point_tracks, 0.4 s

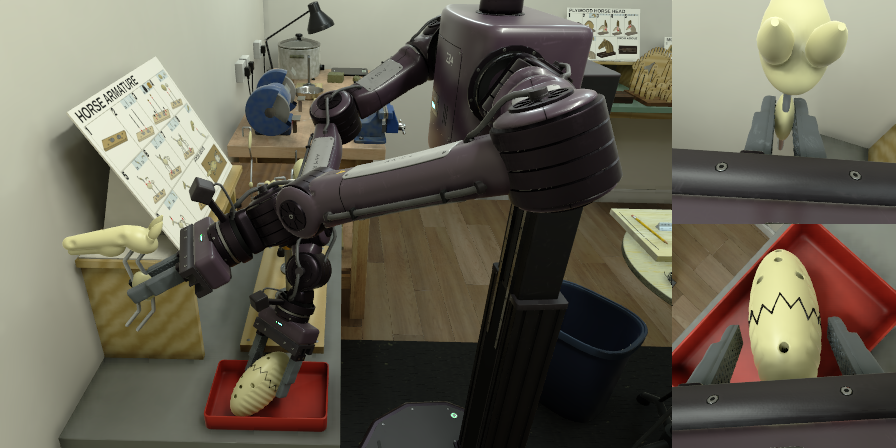R -123 274 914, -36 93 8, -73 -34 59, 74. L -261 85 683, -89 46 0, -25 -48 84, 14. Base. Camera 705, 2 -87 -49
0: (290.0, 315.4, 0.904)
1: (283.8, 390.9, 0.886)
2: (249.4, 363.6, 0.942)
10: (219.0, 245.5, 0.683)
11: (139.9, 279.6, 0.698)
12: (138.0, 294.5, 0.669)
base: (0.000, 0.000, 0.000)

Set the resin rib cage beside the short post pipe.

0: (296.5, 275.6, 0.889)
1: (287.7, 351.3, 0.872)
2: (255.0, 324.6, 0.931)
10: (219.0, 244.8, 0.684)
11: (139.5, 281.7, 0.692)
12: (138.4, 290.5, 0.675)
